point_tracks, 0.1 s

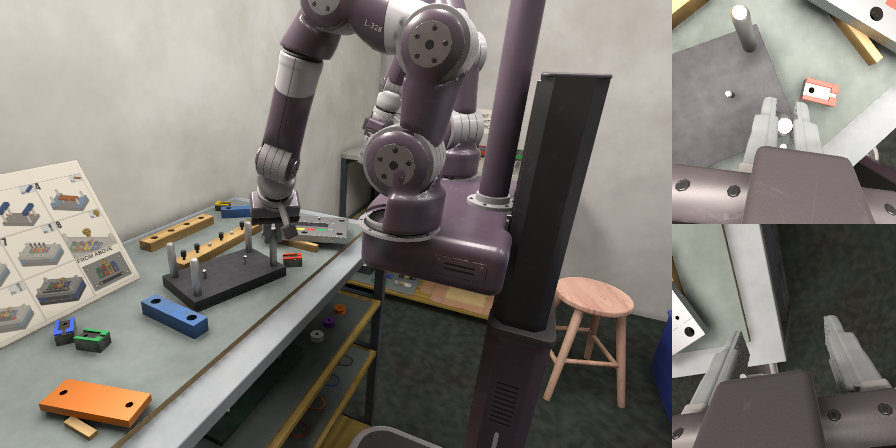R 98 -202 1249, -30 84 46, 43 -31 85, 70. L -138 24 895, -16 60 79, 97 -6 25, 15. Base. Camera 462, 3 -93 -36
0: (381.1, 119.5, 1.195)
1: (361.7, 159.5, 1.211)
2: (372.5, 154.5, 1.288)
10: (274.2, 198.8, 0.800)
11: (279.7, 233.6, 0.899)
12: (263.5, 234.7, 0.890)
base: (0.000, 0.000, 0.000)

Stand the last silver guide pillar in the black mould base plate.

0: (381.3, 119.4, 1.195)
1: (361.9, 159.5, 1.211)
2: (372.7, 154.5, 1.287)
10: (275.1, 206.4, 0.805)
11: (278.9, 240.7, 0.903)
12: (266.0, 241.6, 0.896)
